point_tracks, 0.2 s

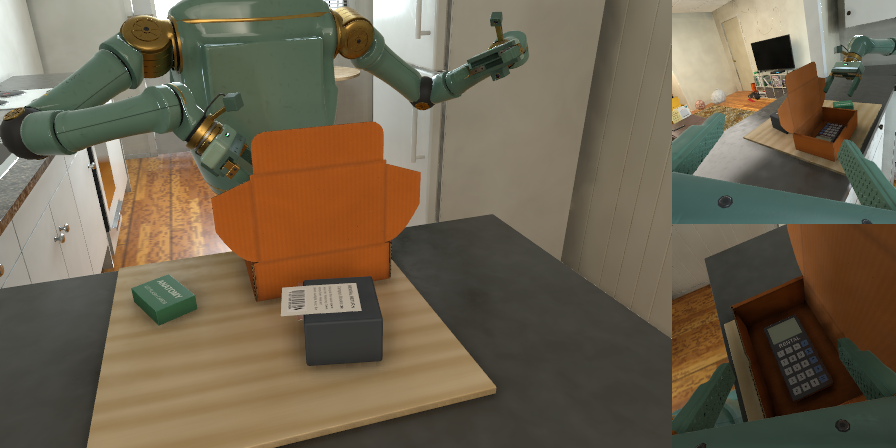R -120 -74 938, 76 57 30, 5 41 -91, 100. L 311 -339 1138, -57 42 -71, -72 17 67, 110. Base. Camera 509, -3 -91 -42
0: (211.8, 139.7, 0.902)
1: (270.0, 170.4, 0.992)
2: (265.4, 193.6, 0.883)
10: (497.9, 56.0, 1.223)
11: (452.7, 77.4, 1.181)
12: (507.0, 55.1, 1.094)
base: (0.000, 0.000, 0.000)

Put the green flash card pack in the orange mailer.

0: (211.6, 139.2, 0.902)
1: (269.9, 170.0, 0.993)
2: (265.2, 193.0, 0.883)
10: (497.7, 55.6, 1.223)
11: (452.5, 77.0, 1.182)
12: (506.8, 54.7, 1.094)
base: (0.000, 0.000, -0.001)
